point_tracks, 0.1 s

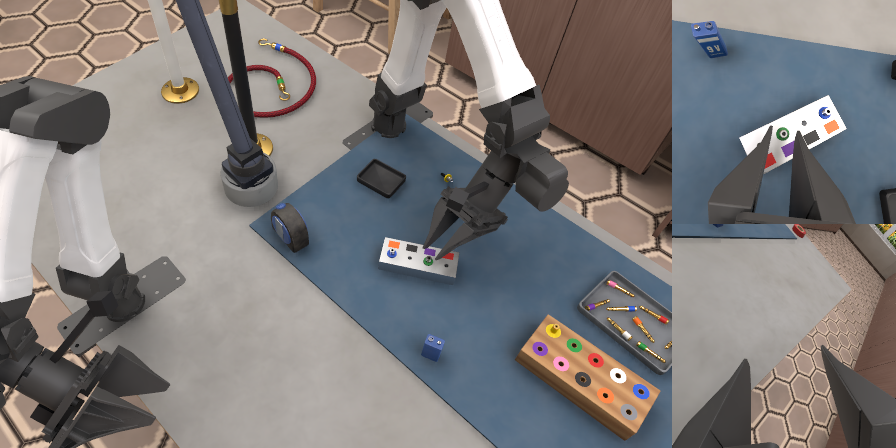R -229 219 713, 81 55 19, 7 23 -97, 75. L 156 38 901, -45 78 43, -64 -62 45, 25. Camera 811, 0 -59 -81
0: (65.6, 349.4, 0.691)
1: (160.9, 379.4, 0.760)
2: (142.1, 419.9, 0.667)
10: (476.1, 186.0, 0.849)
11: (423.6, 238.4, 0.911)
12: (443.8, 256.5, 0.891)

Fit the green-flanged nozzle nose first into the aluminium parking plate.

10: (487.0, 169.5, 0.824)
11: (434.0, 226.8, 0.884)
12: (455.5, 244.3, 0.862)
